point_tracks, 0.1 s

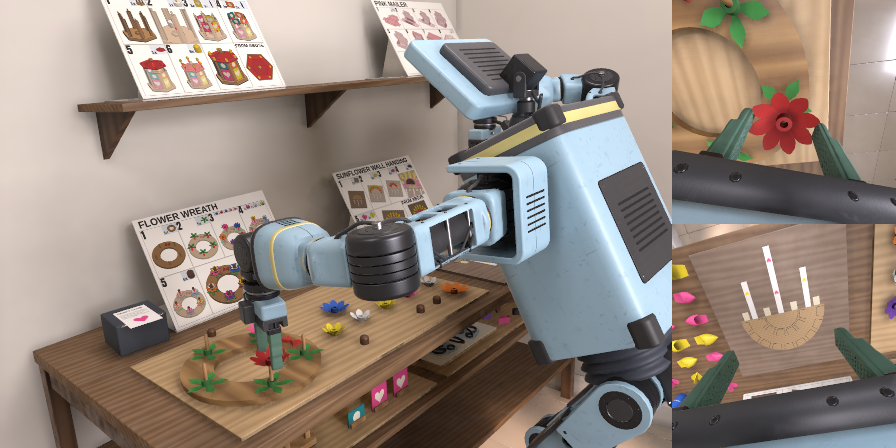R 449 -167 1749, 6 96 26, -69 23 -69, 110. L -126 247 1099, 6 96 26, 44 20 -87, 68. Base. Camera 600, -6 -96 -26
0: (483.9, 127.4, 1.718)
1: (494.7, 164.1, 1.793)
2: (472.4, 171.1, 1.704)
10: (262.3, 294.1, 1.068)
11: (276.6, 362.8, 1.060)
12: (260.6, 344.3, 1.137)
base: (0.000, 0.000, 0.000)

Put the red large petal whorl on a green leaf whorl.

10: (262.9, 300.4, 1.071)
11: (276.1, 367.7, 1.068)
12: (262.2, 351.3, 1.135)
